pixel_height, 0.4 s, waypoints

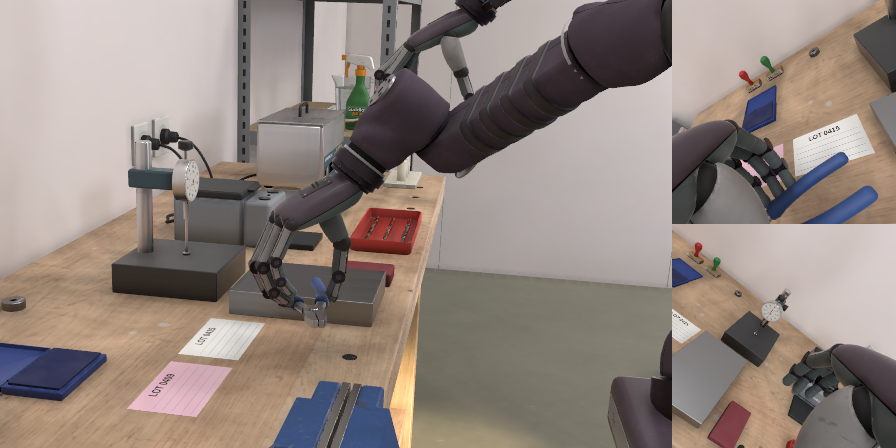R 145 135 1247, 0 100 0, -98 0 18, 114, tips 15 -24 137, 21 109 141, 4 109 141, -13 110 136, -28 111 118. L -26 327 958, 0 100 0, 99 0 16, 43, tips 14 -11 140, 21 -70 141, 4 -69 141, -13 -65 136, -27 -64 121. Camera 409, 1 24 97, 100 -3 0

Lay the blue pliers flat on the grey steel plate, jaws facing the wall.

R429110273500500500500 L309271090500560500485t501460489i498522492m500514495r500504499l500500500
